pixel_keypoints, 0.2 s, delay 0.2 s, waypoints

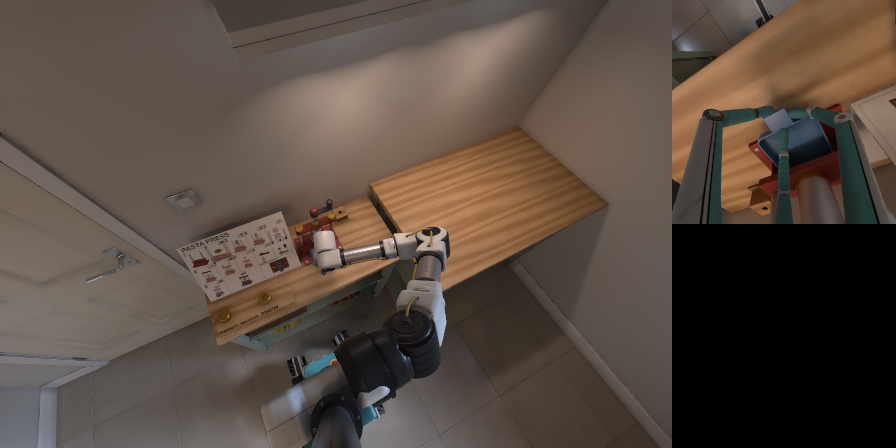R -44 178 1244, -1 38 92, -83 -51 20, 27, tips 0 -23 197, 12 8 197, -20 11 198. Camera 1212, 0 -49 -87

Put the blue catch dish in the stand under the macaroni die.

R486537516490552516484546513t499524493i491493497m529471482
